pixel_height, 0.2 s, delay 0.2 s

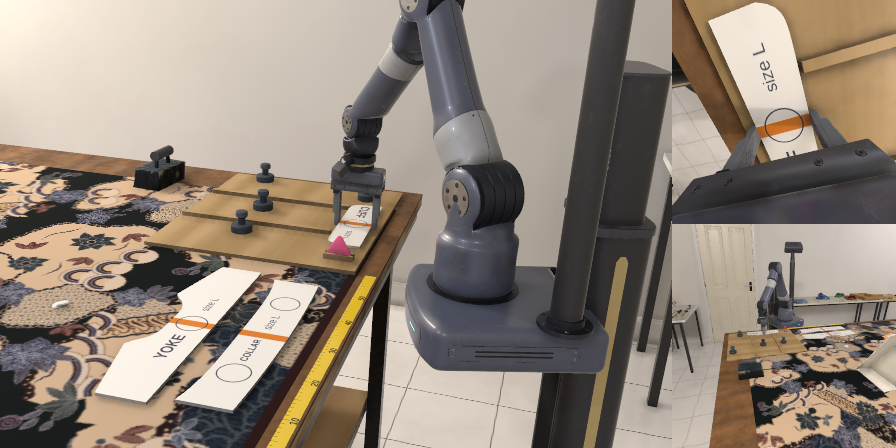R 69 593 1637, -1 100 0, -97 -1 23, 72. Base. Camera 614, 1 35 94, 100 -4 0

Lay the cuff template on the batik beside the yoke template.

R355216030500500500490 B500500500
